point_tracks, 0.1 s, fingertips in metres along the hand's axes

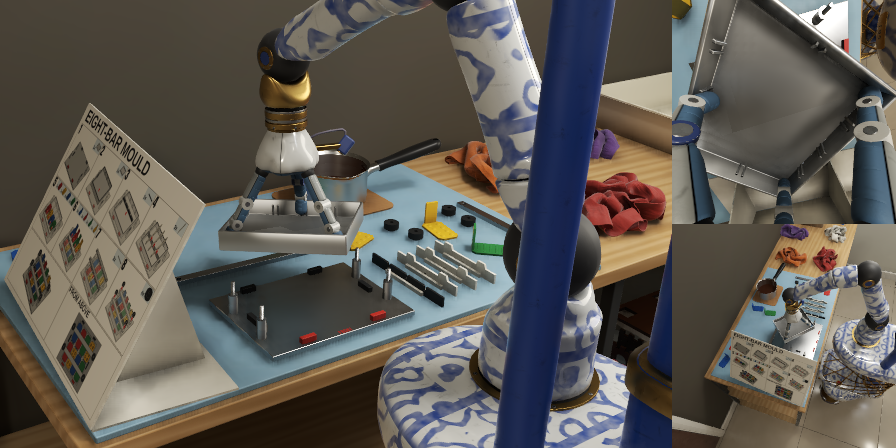R -68 5 1372, 1 94 34, -17 34 -93, 142, tips 0 -82 142, 81 46 143, -78 45 145. Base. Camera 701, 4 -91 -41
0: (286.0, 146.6, 1.332)
1: (299.7, 208.4, 1.448)
2: (275.9, 246.1, 1.297)
3 thumb: (0.000, -0.082, 0.142)
4 index: (0.081, 0.046, 0.143)
5 middle: (-0.078, 0.045, 0.145)
base: (0.000, 0.000, 0.000)

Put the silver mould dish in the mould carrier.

0: (297.9, 151.8, 1.312)
1: (294.3, 214.6, 1.428)
2: (308.2, 252.4, 1.277)
3 thumb: (0.000, -0.127, 0.107)
4 index: (0.092, 0.067, 0.117)
5 middle: (-0.091, 0.068, 0.118)
